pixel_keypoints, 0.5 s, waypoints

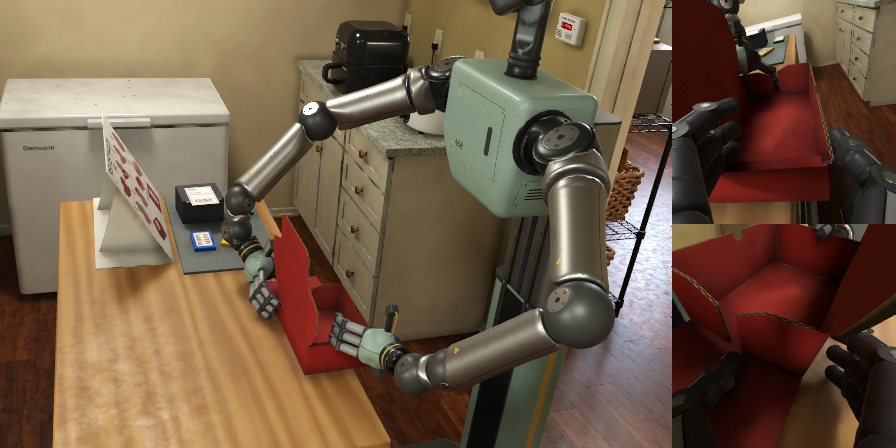R -118 187 1690, 55 74 -39, -65 9 -75, 79, tips 0 -49 145, 23 47 147, 0 48 147, -23 47 147. L 45 224 1519, -43 -22 88, 87 17 47, 81, tips 0 51 145, 23 -48 146, 0 -48 146, -23 -48 147. Base. Camera 1821, 9 -89 -45

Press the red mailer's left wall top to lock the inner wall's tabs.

R424563505465617508433627502t500488499i500499500m500501500r500500500 L546699505538670504499664506t500498500i500500500m500500500r500502500 B500500500
